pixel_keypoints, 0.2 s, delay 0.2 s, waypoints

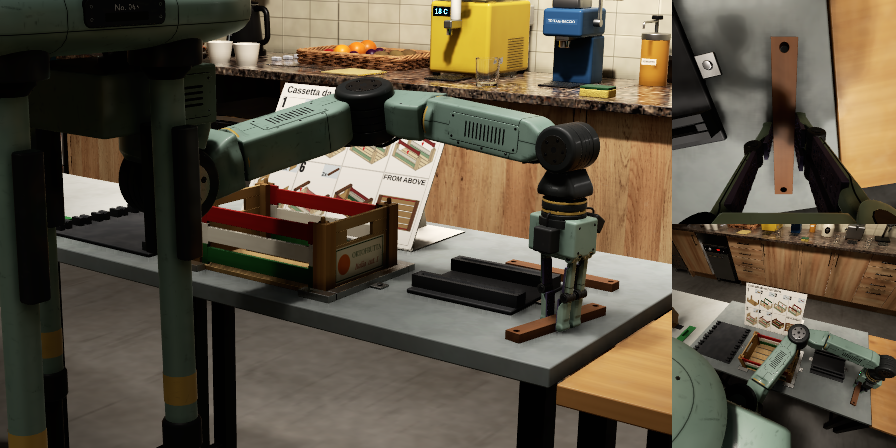R 324 131 1635, -1 97 24, 65 18 -74, 25. Base. Camera 522, 1 -97 -24

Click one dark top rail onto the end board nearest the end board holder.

R724496497714612492726617503 B500500500
